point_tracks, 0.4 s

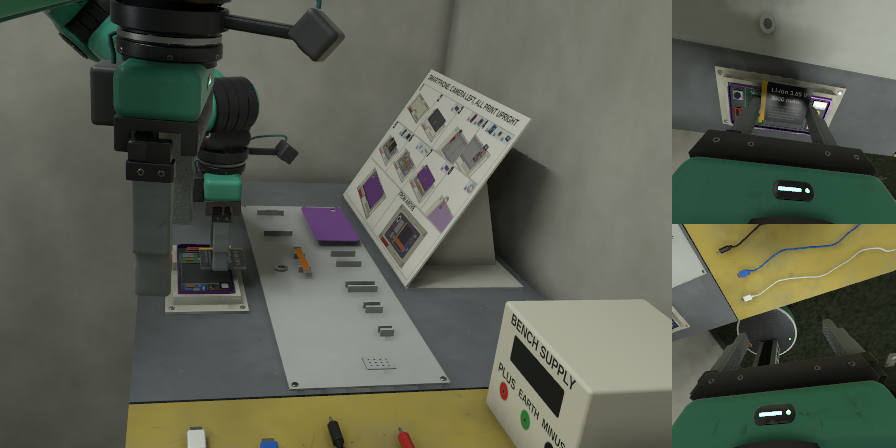R -114 9 485, -10 93 35, 8 36 -93, 110. L -165 38 1017, -9 93 35, 20 37 -91, 68. Base. Camera 451, 10 -93 -35
0: (169.0, 55.8, 0.443)
1: (177.8, 204.3, 0.546)
2: (150.9, 277.7, 0.425)
10: (220.8, 168.1, 0.974)
11: (219.5, 262.5, 0.977)
12: (216.3, 237.7, 1.057)
base: (0.000, 0.000, 0.000)

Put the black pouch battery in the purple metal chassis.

0: (169.1, 55.6, 0.443)
1: (177.8, 204.1, 0.546)
2: (150.9, 277.4, 0.425)
10: (203.3, 175.6, 0.965)
11: (201.8, 270.6, 0.969)
12: (199.5, 245.5, 1.046)
